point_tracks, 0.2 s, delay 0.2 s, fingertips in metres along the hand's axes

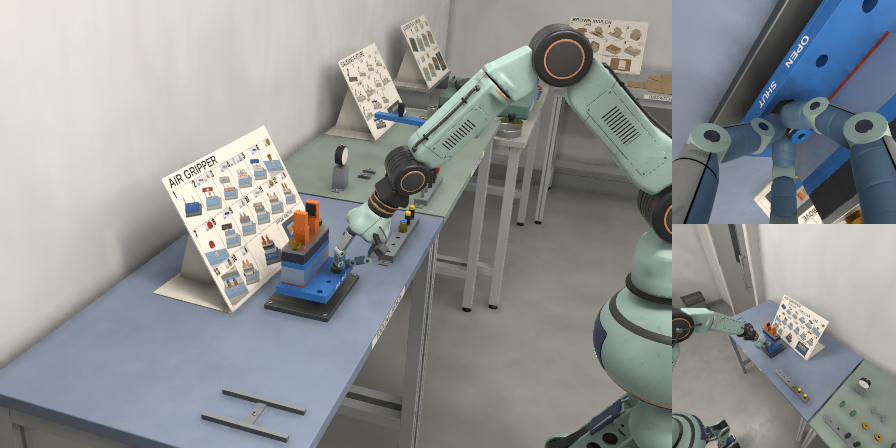R 14 79 1523, -49 73 47, -83 -56 -1, 5, tips 0 -6 145, 14 -2 142, -9 5 144. Base. Camera 768, 3 -91 -41
0: (370.9, 218.6, 1.466)
1: (346.3, 263.5, 1.523)
2: (336.6, 257.0, 1.523)
3 thumb: (0.000, -0.006, 0.145)
4 index: (0.014, -0.002, 0.142)
5 middle: (-0.009, 0.005, 0.144)
base: (0.000, 0.000, 0.000)

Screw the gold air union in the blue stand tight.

0: (365.8, 221.5, 1.455)
1: (343.3, 265.8, 1.518)
2: (331.1, 255.8, 1.522)
3 thumb: (0.000, 0.015, 0.130)
4 index: (-0.010, -0.005, 0.128)
5 middle: (0.016, -0.009, 0.124)
